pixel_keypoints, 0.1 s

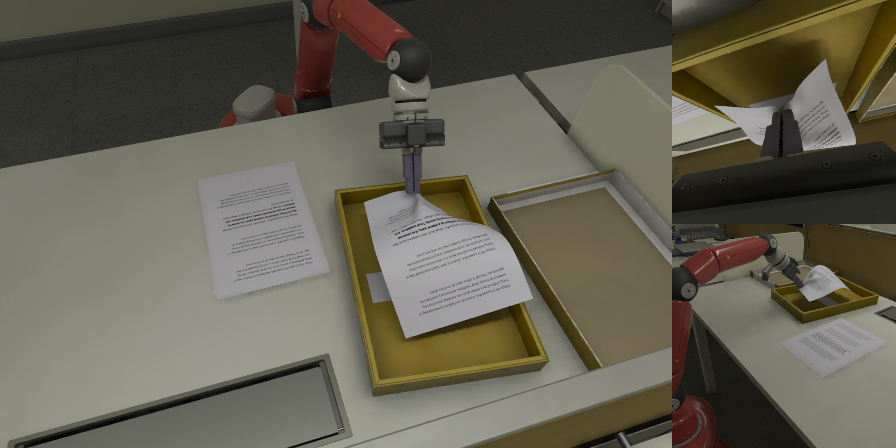R 142 -69 889, 5 98 19, 100 -7 6, 2. Camera 762, 0 -62 -79

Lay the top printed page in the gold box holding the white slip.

R571372525568467534577466534
